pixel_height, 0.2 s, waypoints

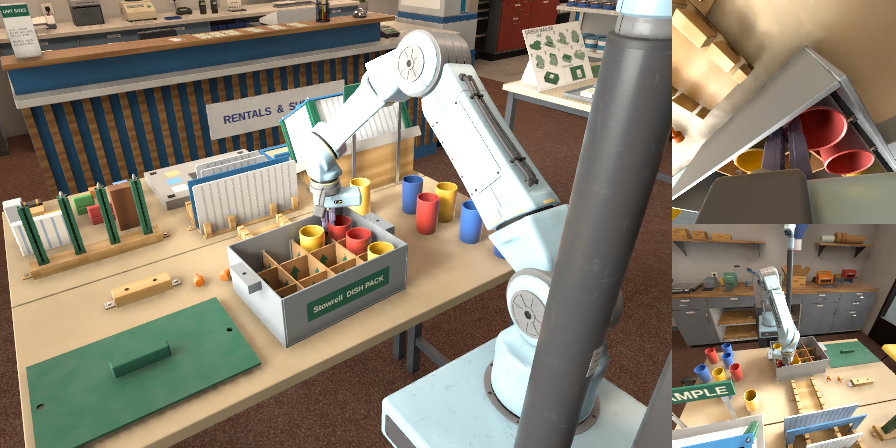R -36 571 993, 1 100 0, 100 -1 10, 4. Base. Camera 661, -1 50 87, 100 3 0

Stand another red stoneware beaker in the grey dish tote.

R327225090500500500515
